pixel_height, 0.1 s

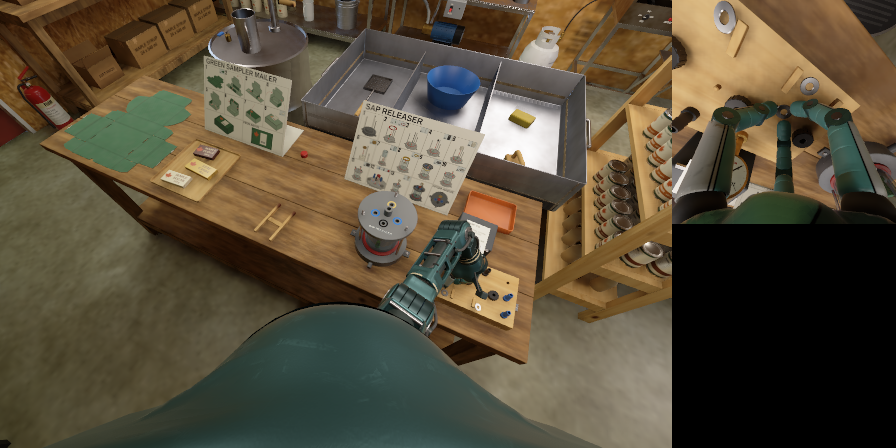R 351 809 318, 0 100 0, -94 0 33, 19, tips 0 -18 152, 15 9 153, -15 9 152. Base. Head 1 57. Camera 860, 0 84 54, 100 0 0

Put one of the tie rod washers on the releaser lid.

R450278050500500500499t500500500i499500500m501500500 B500500500
